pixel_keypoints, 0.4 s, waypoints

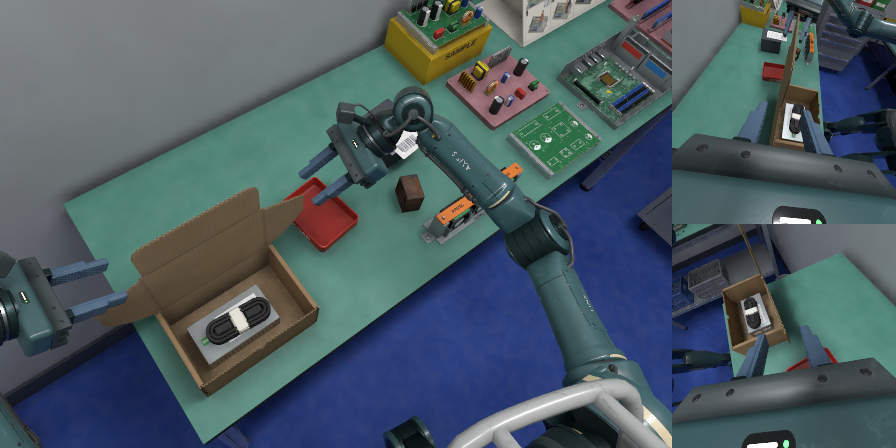R -38 -65 869, -76 55 34, -42 -82 39, 46. L -314 80 701, 65 -22 73, 60 73 -32, 46. Base. Camera 970, 9 -46 -89

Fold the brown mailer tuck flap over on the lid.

R530378502484464502468418502 L175628504283612504261556504 B500500500
